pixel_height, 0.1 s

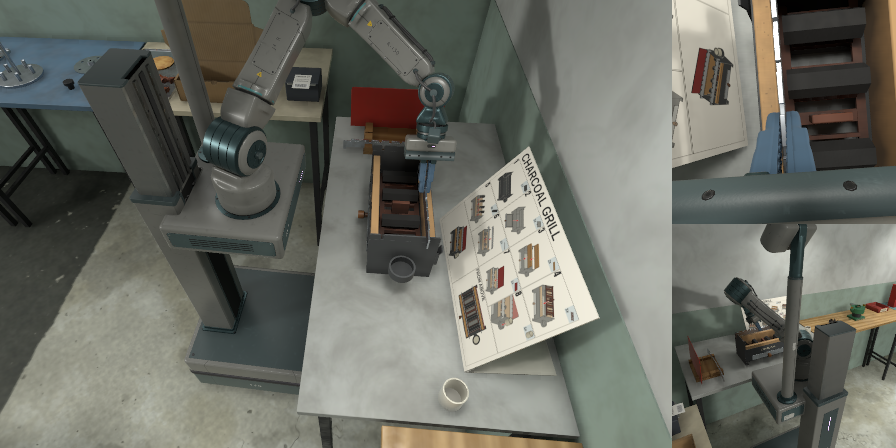R 212 697 689, -3 90 -43, -100 1 8, 4. Base. Camera 857, 0 77 64, 100 0 0

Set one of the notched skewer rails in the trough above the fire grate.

R424186160500499501514 B500500500
